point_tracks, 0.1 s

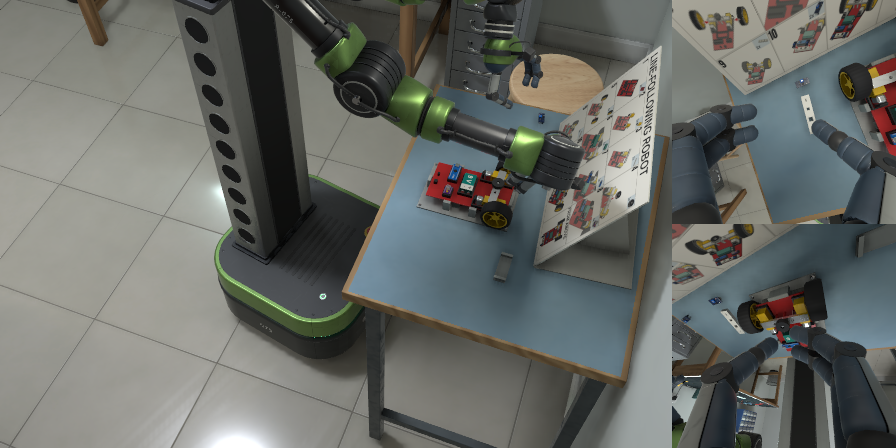R 368 -98 1448, -19 25 95, -62 72 -31, 12, tips 0 -15 145, 12 14 147, -12 15 146. L 399 -279 1578, 49 67 56, -70 68 -20, 53, tips 0 37 136, 12 -34 137, -12 -33 134. Base. Camera 2059, -5 -60 -80
0: (548.9, 153.3, 1.334)
1: (524.9, 168.0, 1.453)
2: (516.2, 179.4, 1.443)
3: (0.000, -0.015, 0.145)
4: (0.012, 0.014, 0.147)
5: (-0.012, 0.015, 0.146)
10: (499.5, 49.0, 1.511)
11: (508.5, 104.7, 1.570)
12: (530.6, 82.9, 1.585)
13: (0.000, 0.037, 0.136)
14: (0.012, -0.034, 0.137)
15: (-0.012, -0.033, 0.134)
base: (0.000, 0.000, 0.000)

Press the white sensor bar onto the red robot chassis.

0: (549.1, 153.5, 1.334)
1: (525.0, 168.3, 1.453)
2: (516.4, 179.5, 1.443)
3: (0.000, -0.015, 0.146)
5: (-0.012, 0.014, 0.146)
10: (508.7, 53.3, 1.515)
11: (513.3, 105.3, 1.587)
12: (524.2, 88.2, 1.610)
13: (0.000, 0.026, 0.129)
14: (0.012, -0.025, 0.130)
15: (-0.012, -0.024, 0.131)
